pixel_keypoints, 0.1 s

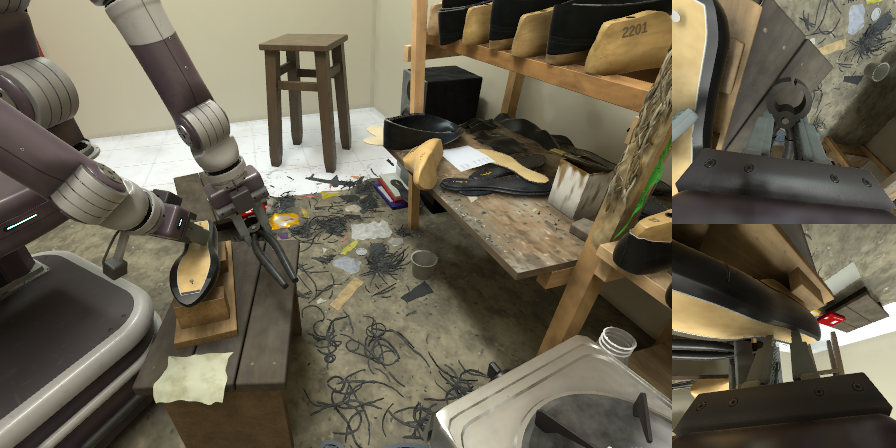R -255 20 678, 24 27 93, -95 -16 29, 21. L -151 17 713, 24 76 61, 84 -47 26, 29. Camera 785, -3 -83 -56

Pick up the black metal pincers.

R315498516370529513351524513 L386409494426480489416489502
